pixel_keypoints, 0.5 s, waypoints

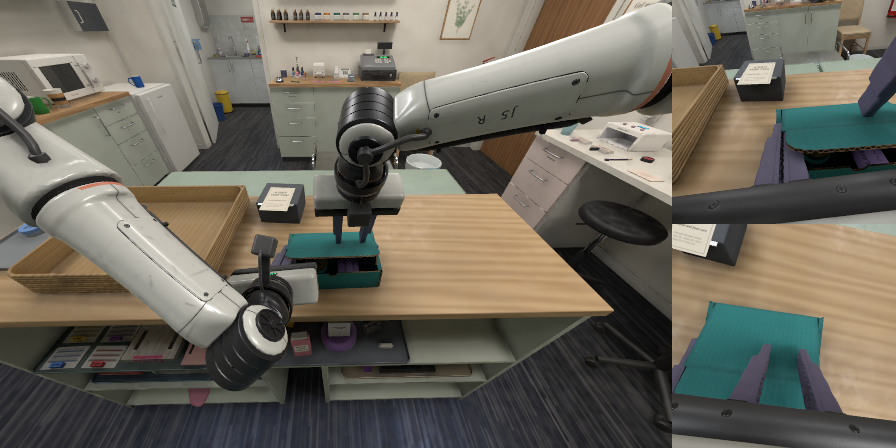R 30 25 463, -1 48 88, 100 -3 3, 39. L -99 59 479, -4 -25 97, 100 -9 2, 2. Base. Head 0 41. Camera 447, 0 -75 -66

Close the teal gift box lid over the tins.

R519472504499520502527520502 L441578501461539503444541502 B500500500 E500500
